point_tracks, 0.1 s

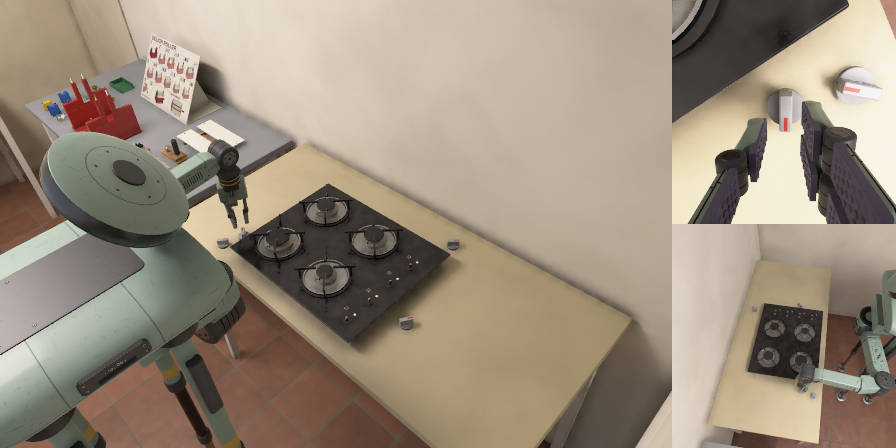R -304 -16 1671, 8 75 66, -98 19 -10, 25. Base. Camera 1972, -8 -74 -66
0: (231.2, 187.9, 1.592)
1: (246.1, 216.6, 1.674)
2: (231.9, 219.2, 1.669)
base: (0.000, 0.000, 0.000)

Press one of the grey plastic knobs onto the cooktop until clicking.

0: (231.3, 190.6, 1.601)
1: (246.0, 219.0, 1.682)
2: (231.9, 221.5, 1.678)
